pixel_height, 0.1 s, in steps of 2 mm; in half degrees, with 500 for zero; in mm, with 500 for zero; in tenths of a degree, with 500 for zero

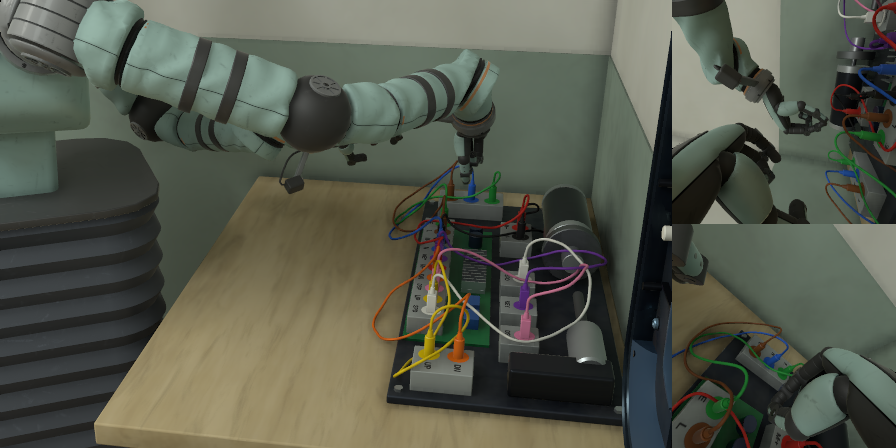R 208 523 1378, 0 100 -1, 34 1 94, 0, tips 14 35 101, 15 42 100, 5 37 60. L 75 489 1404, 55 59 60, -81 55 20, 29, tips 13 -11 91, 13 -68 91, 5 -36 62. Base. Camera 1484, 0 40 92, 100 -1 0

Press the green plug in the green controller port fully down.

R466184475t500499500i499504501m500500501 L380150497500500500501t500501500i500500500m500500500 B500500500
